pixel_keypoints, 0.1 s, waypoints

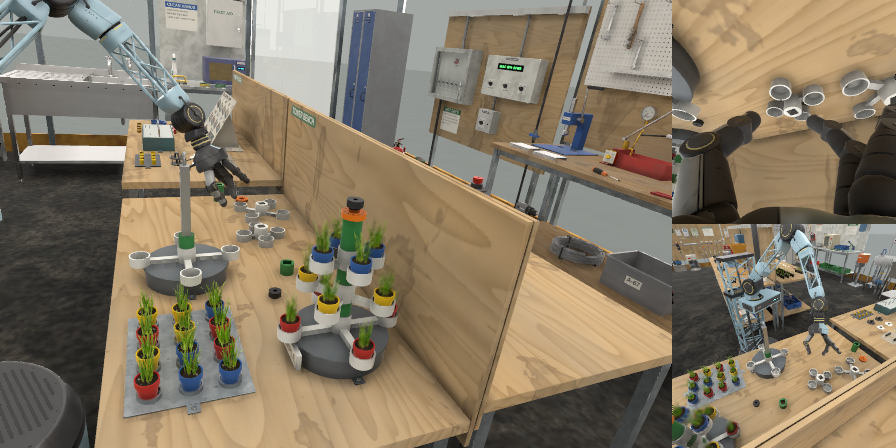R -363 -93 1484, 39 88 26, 17 -35 92, 63, tips 0 -44 175, 30 125 157, 0 42 178, -30 125 157. Camera 1408, 10 -92 -37

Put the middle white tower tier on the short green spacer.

R384407522398461528401448533t500500500i500499500m500500500r500499500
